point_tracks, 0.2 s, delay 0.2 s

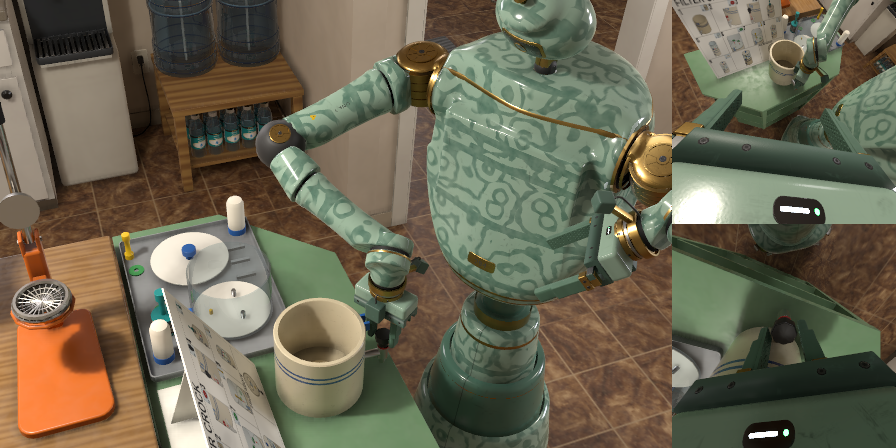R 90 212 1571, -2 76 65, 80 40 -44, 38. L 318 63 1213, -72 34 61, 33 -60 73, 110. Base. Camera 1266, 2 -76 -65
0: (385.6, 289.4, 1.493)
1: (369.6, 327.0, 1.583)
2: (394.6, 340.7, 1.558)
10: (625.6, 238.8, 1.140)
11: (555.9, 238.3, 1.260)
12: (543.6, 294.7, 1.166)
base: (0.000, 0.000, 0.000)

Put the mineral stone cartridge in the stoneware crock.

0: (385.9, 288.9, 1.492)
1: (369.7, 326.4, 1.582)
2: (394.7, 340.2, 1.557)
10: (625.7, 238.8, 1.140)
11: (556.1, 238.3, 1.260)
12: (543.7, 294.7, 1.166)
